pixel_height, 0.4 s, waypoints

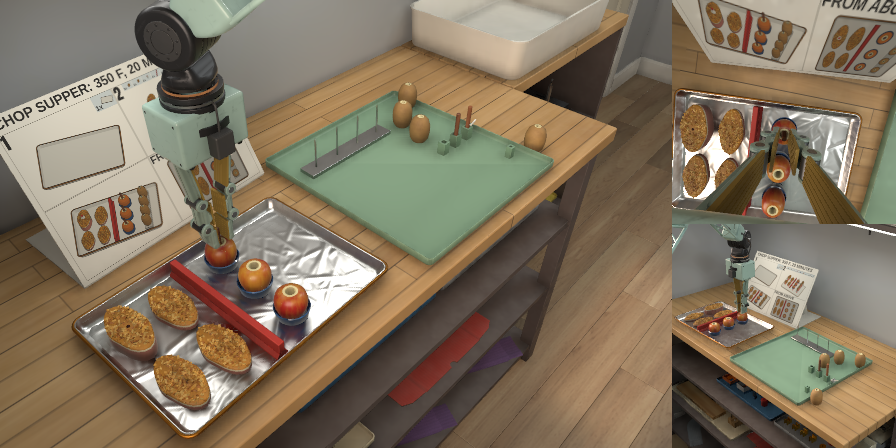R -202 643 744, 0 100 0, 66 0 75, 18. Camera 728, -1 65 76, 100 1 0

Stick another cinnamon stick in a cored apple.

R215225092500500500506
